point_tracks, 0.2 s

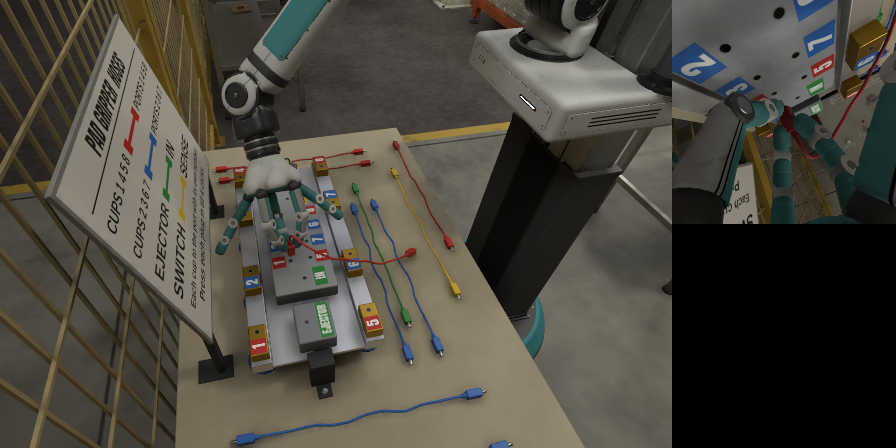R -85 29 710, 25 96 13, 30 6 -95, 15, tips 0 -14 147, 113 -37 129, 11 12 147, -11 12 147, -112 -37 129. Base. Camera 668, 1 -69 -73
0: (268.2, 172.8, 0.694)
1: (284.8, 238.7, 0.726)
2: (288.6, 240.6, 0.693)
3: (0.000, -0.014, 0.147)
4: (0.113, -0.037, 0.129)
5: (0.011, 0.012, 0.147)
6: (-0.011, 0.012, 0.147)
7: (-0.112, -0.037, 0.129)
base: (0.000, 0.000, 0.000)

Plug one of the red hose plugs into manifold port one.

0: (267.4, 173.4, 0.695)
1: (283.8, 239.1, 0.730)
2: (288.3, 241.3, 0.691)
5: (-0.025, 0.006, 0.127)
6: (0.024, 0.006, 0.127)
7: (-0.113, -0.037, 0.129)
